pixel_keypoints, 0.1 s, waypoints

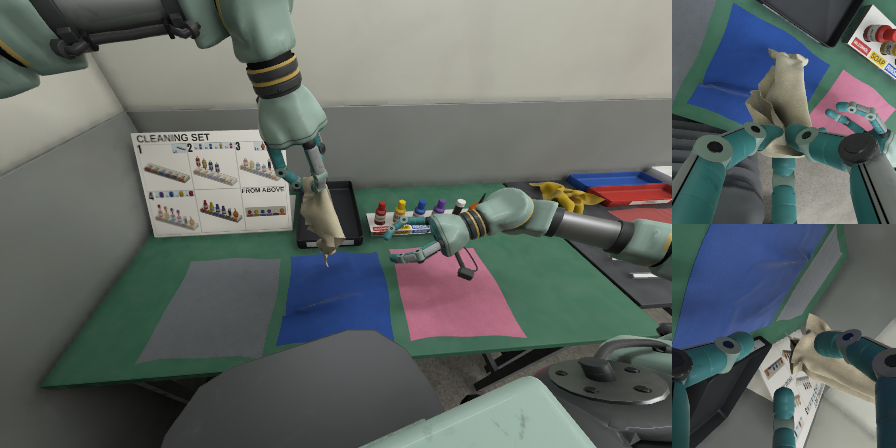R 134 60 507, -90 36 26, -44 -63 -64, 53, tips 0 -34 147, 30 17 146, -30 17 147. L -40 -70 385, 20 65 74, 42 -73 54, 1, tips 0 9 146, 6 -5 145, -8 -5 144. Base. Head -17 43. Camera 506, 0 -73 -68

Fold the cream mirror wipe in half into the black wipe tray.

R612509476561550477552525484t500501500i500500500m500500500 L453332500478433496474442503t500489494i488508492m511506494 B500501500 E500500
